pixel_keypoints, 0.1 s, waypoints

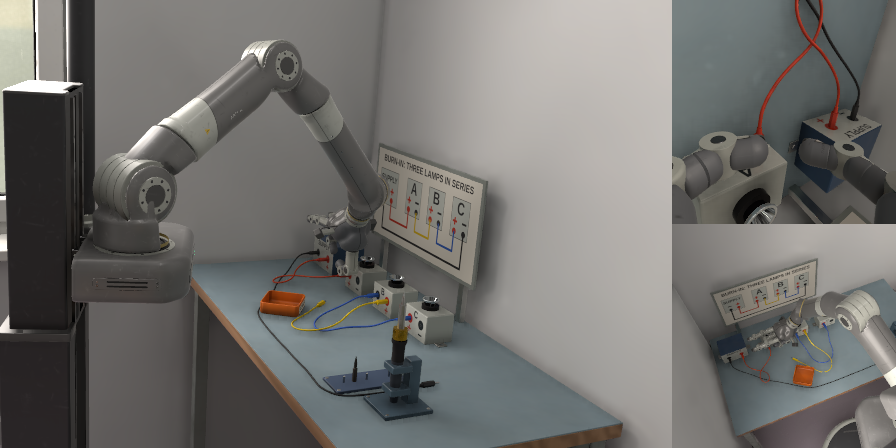R 0 89 2091, -28 59 76, -34 -80 49, 23, tips 0 -25 158, 30 124 157, 0 22 160, -30 125 157. Camera 1487, 7 -97 -24

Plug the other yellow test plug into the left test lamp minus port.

R503503489500562483490541487t500500500i500499501m500501500r500499500
